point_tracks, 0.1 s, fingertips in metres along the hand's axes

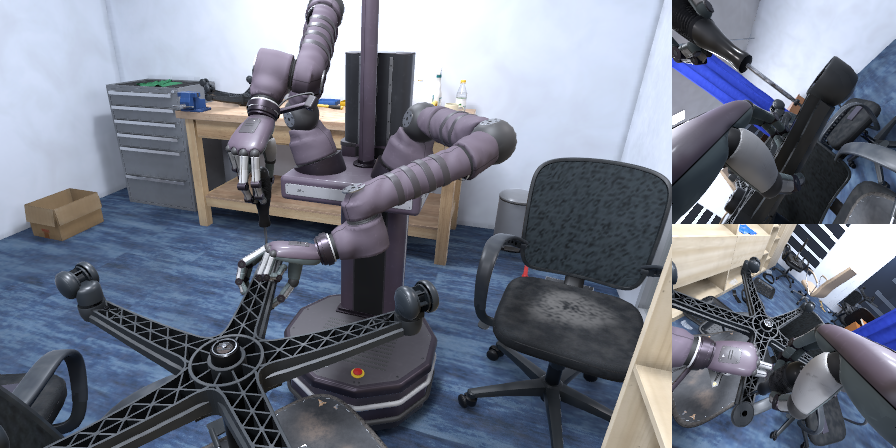R -144 -59 868, 2 91 42, -34 40 -85, 27, tips 12 19 139, 24 60 140, 7 63 140, -9 37 57, -23 36 52. L -155 141 875, -57 82 6, 82 56 14, 44, tips 16 -9 140, 24 -66 141, 7 -70 141, -9 -36 58, -23 -36 52. Camera 1370, 0 -91 -41
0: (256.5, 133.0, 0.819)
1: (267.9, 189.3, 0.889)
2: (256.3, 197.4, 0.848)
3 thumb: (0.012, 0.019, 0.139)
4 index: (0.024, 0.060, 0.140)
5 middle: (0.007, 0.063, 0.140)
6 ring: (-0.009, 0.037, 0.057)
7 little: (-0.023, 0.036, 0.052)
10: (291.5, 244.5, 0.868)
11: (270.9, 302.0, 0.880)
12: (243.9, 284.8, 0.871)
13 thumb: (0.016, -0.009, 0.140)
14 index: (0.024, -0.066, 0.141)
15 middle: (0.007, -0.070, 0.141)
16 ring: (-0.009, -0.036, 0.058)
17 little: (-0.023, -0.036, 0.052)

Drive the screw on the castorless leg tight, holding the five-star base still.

0: (257.3, 133.5, 0.819)
1: (269.3, 192.2, 0.876)
2: (254.3, 195.4, 0.860)
3 thumb: (0.024, 0.046, 0.132)
4 index: (0.022, 0.048, 0.136)
5 middle: (0.006, 0.049, 0.135)
10: (291.7, 244.4, 0.868)
11: (268.1, 300.0, 0.879)
12: (247.3, 286.8, 0.872)
13 thumb: (0.016, -0.041, 0.133)
14 index: (0.022, -0.051, 0.137)
15 middle: (0.006, -0.053, 0.135)
16 ring: (-0.009, -0.037, 0.058)
